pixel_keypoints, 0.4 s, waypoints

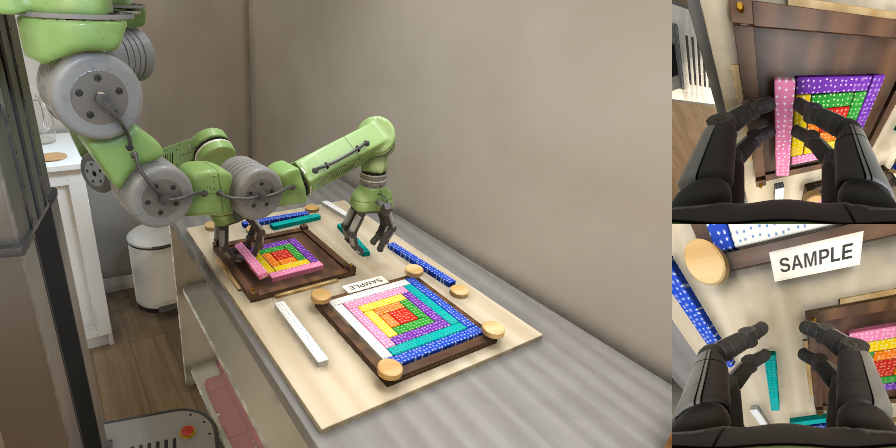R 73 47 1129, -5 90 42, -93 11 -35, 34, tips 18 -25 147, 18 25 146, -18 25 147, -18 -25 146. L -212 62 1124, 16 84 52, 85 -39 36, 16, tips 18 16 146, 18 -17 146, -18 -16 146, -18 16 146. Base. Camera 594, 5 -91 -42

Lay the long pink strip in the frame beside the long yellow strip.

R534457500541527501519531499t500500500i500500500m500500500r500500500 L396478506419538507402548505t500501500i500499500m500499500r500501500 B500500500
